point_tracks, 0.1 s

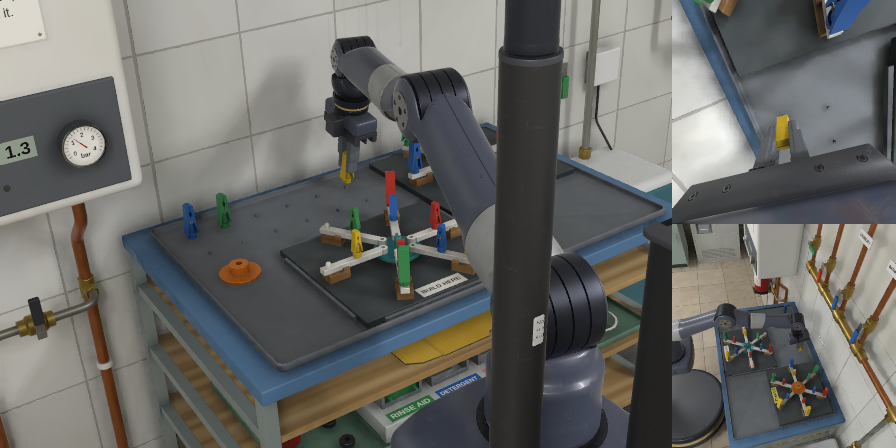R 22 -116 1724, -4 79 61, 52 53 -66, 15. Base. Camera 772, -6 -88 -47
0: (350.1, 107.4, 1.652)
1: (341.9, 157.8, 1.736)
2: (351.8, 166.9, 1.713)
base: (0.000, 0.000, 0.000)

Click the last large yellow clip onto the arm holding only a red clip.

0: (361.5, 101.1, 1.621)
1: (355.4, 155.3, 1.699)
2: (361.3, 160.4, 1.686)
